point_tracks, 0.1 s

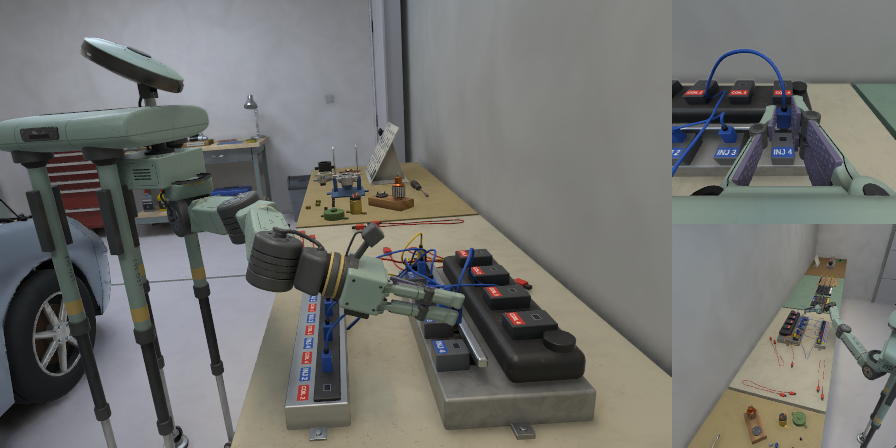R 153 110 618, 97 24 6, -1 29 -96, 18. Base. Camera 447, -8 -95 -29
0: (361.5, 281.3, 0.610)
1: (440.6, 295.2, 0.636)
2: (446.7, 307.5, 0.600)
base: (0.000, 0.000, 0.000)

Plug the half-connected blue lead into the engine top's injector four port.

0: (362.1, 285.2, 0.612)
1: (442.2, 300.5, 0.631)
2: (445.7, 307.0, 0.612)
